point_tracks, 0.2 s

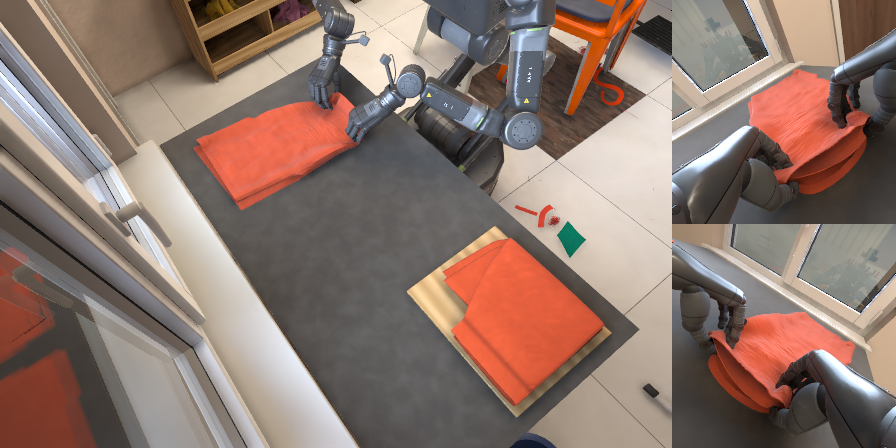R -12 -365 1366, 17 70 70, -63 62 -47, 21, tips 16 24 125, 21 60 126, 4 60 126, -12 61 121, -28 58 109. L 62 -271 1304, -14 36 92, 91 -32 27, 15, tips 16 -25 125, 21 -53 126, 4 -58 126, -12 -59 122, -27 -59 109. Base. Camera 1009, -8 -50 -86
0: (323.4, 65.0, 1.282)
1: (335.2, 98.9, 1.376)
2: (326.6, 105.7, 1.356)
3: (0.016, 0.024, 0.125)
4: (0.021, 0.060, 0.126)
5: (0.004, 0.060, 0.126)
6: (-0.012, 0.061, 0.121)
7: (-0.028, 0.058, 0.109)
10: (365.1, 103.6, 1.194)
11: (362.1, 127.3, 1.309)
12: (351.1, 130.5, 1.299)
13: (0.016, -0.025, 0.125)
14: (0.021, -0.053, 0.126)
15: (0.004, -0.058, 0.126)
16: (-0.012, -0.059, 0.122)
17: (-0.027, -0.059, 0.109)
base: (0.000, 0.000, 0.000)

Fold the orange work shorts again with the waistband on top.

0: (322.2, 66.1, 1.285)
1: (332.7, 100.9, 1.376)
2: (326.6, 105.7, 1.362)
3: (0.015, 0.032, 0.125)
4: (0.021, 0.055, 0.126)
5: (0.004, 0.054, 0.126)
6: (-0.013, 0.057, 0.121)
7: (-0.028, 0.053, 0.109)
10: (364.6, 105.7, 1.195)
11: (359.3, 129.9, 1.308)
12: (353.1, 131.8, 1.303)
13: (0.015, -0.029, 0.124)
14: (0.021, -0.048, 0.125)
15: (0.004, -0.052, 0.126)
16: (-0.012, -0.054, 0.122)
17: (-0.027, -0.055, 0.109)
